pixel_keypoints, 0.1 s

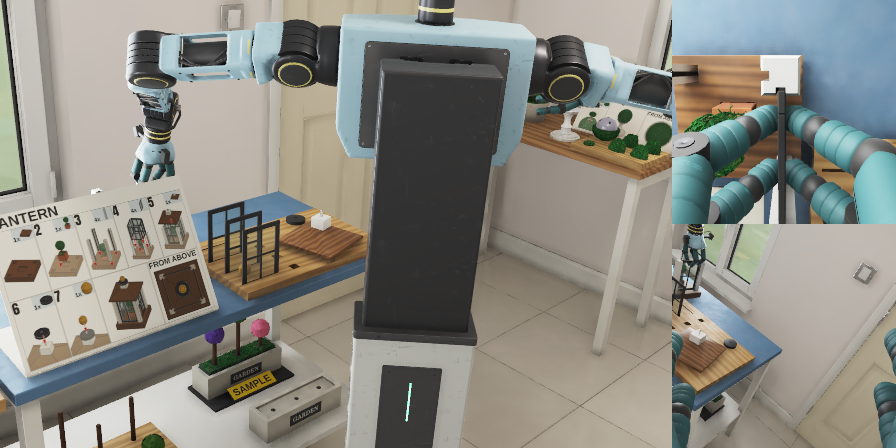R 486 -318 1846, -94 -6 33, 27 -73 63, 112, tips 19 -66 131, 19 66 131, -19 66 131, -19 -66 131. L -436 -85 1881, -21 82 53, 73 -22 64, 0, tips 19 6 131, 19 -8 131, -19 -8 131, -19 6 130. Base. Camera 879, 5 -91 -41

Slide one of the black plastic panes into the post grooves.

R760296500703322500709269500 L321382501322446502312449499t500485492i500525485m500523487r500479488 B500500500
